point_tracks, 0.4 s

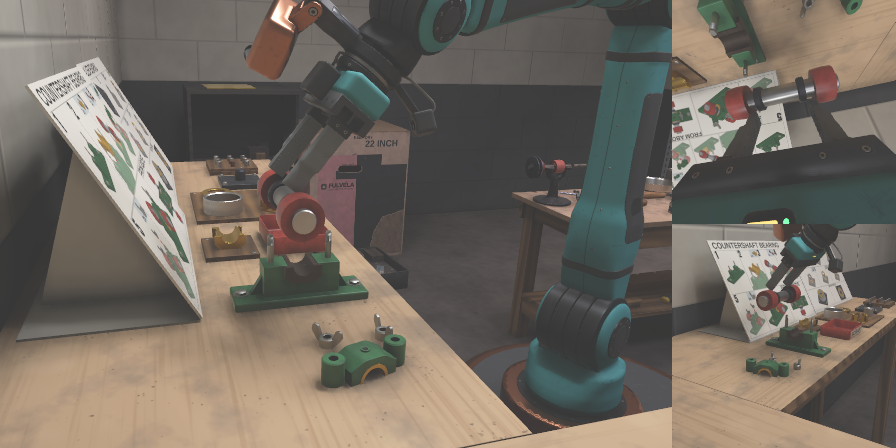R -51 -57 610, -62 78 6, 29 30 -91, 69. Camera 310, 3 -95 -30
0: (357.3, 81.8, 0.603)
1: (279.6, 161.7, 0.651)
2: (297.4, 179.4, 0.570)

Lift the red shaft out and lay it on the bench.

0: (345.3, 151.9, 0.540)
1: (259.3, 234.2, 0.588)
2: (276.9, 266.6, 0.505)
